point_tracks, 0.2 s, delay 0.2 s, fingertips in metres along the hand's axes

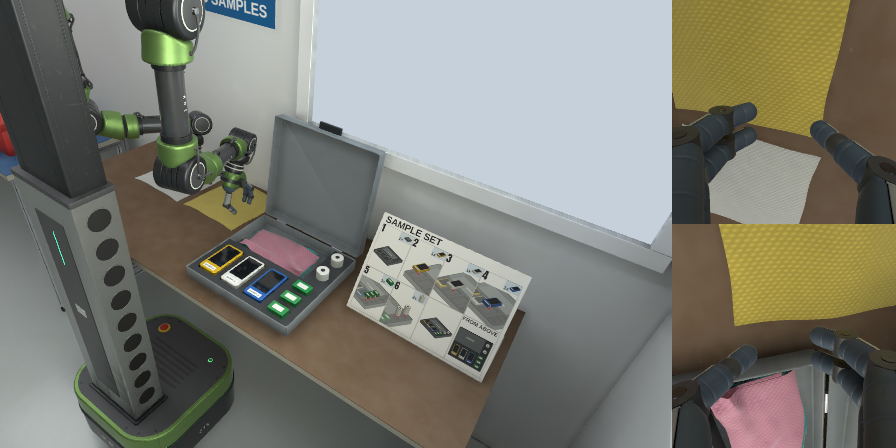R -330 -66 1556, 3 68 73, 56 -62 55, 46, tips 0 -32 146, 12 30 147, -12 31 147. L -491 -143 1636, 4 68 73, -57 62 -55, 45, tips 0 31 146, 12 -31 147, -12 -31 147. Base. Camera 982, 9 -80 -59
0: (232.4, 177.5, 1.468)
1: (232.9, 209.5, 1.538)
2: (245.7, 198.2, 1.574)
3 thumb: (0.000, -0.032, 0.146)
4 index: (0.012, 0.030, 0.147)
5 middle: (-0.012, 0.031, 0.147)
10: (190.9, 157.4, 1.549)
11: (193.3, 188.7, 1.618)
12: (206.4, 178.5, 1.654)
13 thumb: (0.000, 0.031, 0.146)
14 index: (0.012, -0.031, 0.147)
15 middle: (-0.012, -0.031, 0.147)
base: (0.000, 0.000, 0.000)

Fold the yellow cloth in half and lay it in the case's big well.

0: (234.8, 176.0, 1.513)
1: (233.9, 207.8, 1.578)
2: (246.6, 197.7, 1.616)
3 thumb: (0.000, -0.031, 0.146)
4 index: (0.012, 0.031, 0.147)
10: (194.9, 156.5, 1.595)
11: (195.7, 187.5, 1.660)
12: (208.6, 178.5, 1.698)
13 thumb: (0.000, 0.032, 0.146)
14 index: (0.012, -0.030, 0.147)
